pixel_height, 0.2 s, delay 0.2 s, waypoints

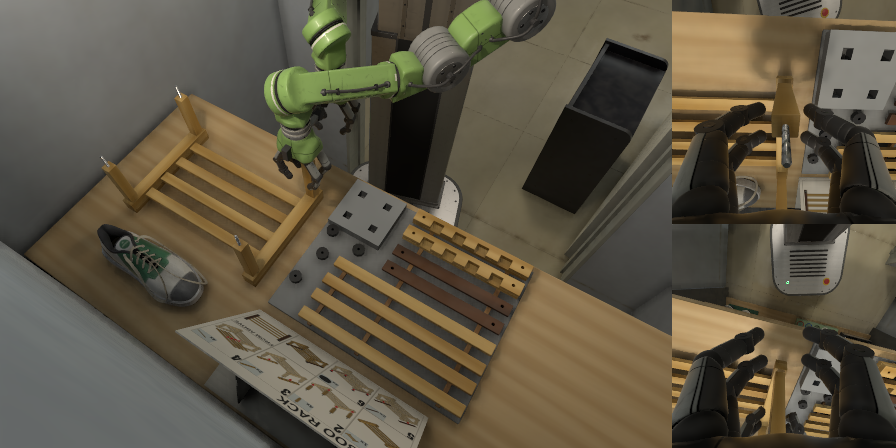R -45 879 777, 0 100 0, 96 0 -29, 42, tips 18 -29 147, 18 29 147, -18 29 147, -18 -28 147. L -111 886 631, 0 100 -1, 84 -1 -54, 42, tips 18 29 147, 18 -29 147, -18 -29 146, -18 29 146. Base. Camera 1024, -4 87 49, 100 4 0

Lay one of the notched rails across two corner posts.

R332121145501500500501i500501500m500500500r500500500 L302168158501501499501t500500500i500499500m500500500r500500500 B499500500
